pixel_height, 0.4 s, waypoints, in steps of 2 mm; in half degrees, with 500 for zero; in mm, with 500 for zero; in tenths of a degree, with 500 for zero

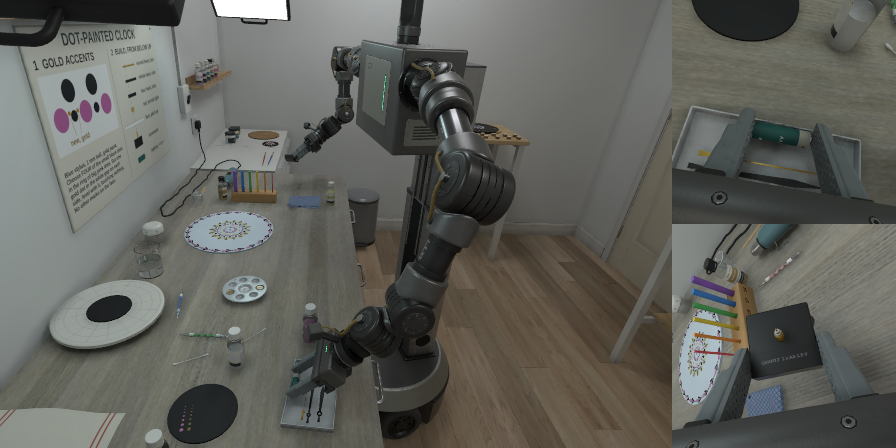R -153 547 1696, -73 59 -35, 6 56 83, 55. L -50 651 563, -71 70 6, 8 0 100, 49. Base. Camera 1436, 2 46 89, 100 -5 0

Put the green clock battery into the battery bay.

R290146479437500486490 L269340424501517497490 B500500501
